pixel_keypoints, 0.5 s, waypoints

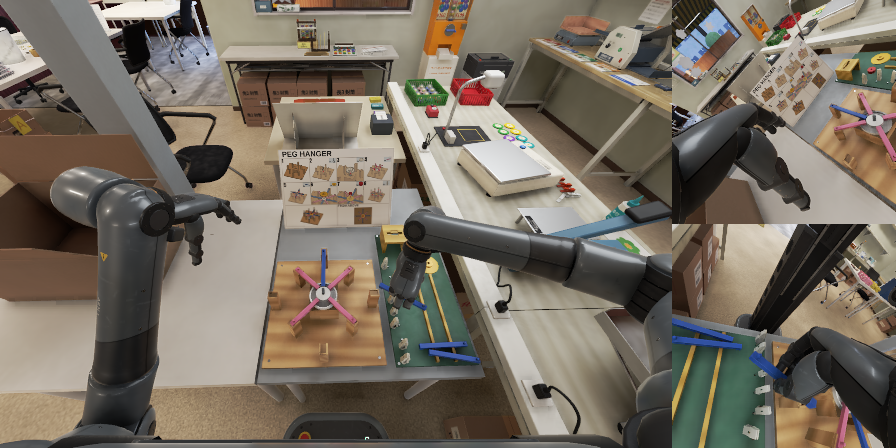R 184 192 664, 7 58 81, -49 73 -48, 8, tips 17 35 123, 25 60 124, 6 59 125, -13 42 57. L -254 28 532, -1 67 74, -33 70 -63, 96, tips 17 13 122, 29 -106 123, 6 -107 125, -18 -107 121. Base. Head 0 49. Camera 759, 0 -66 -75

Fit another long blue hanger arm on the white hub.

R505602448519626438512631457t501510498i500496498m500494498r500499500 L356454500 B500500500
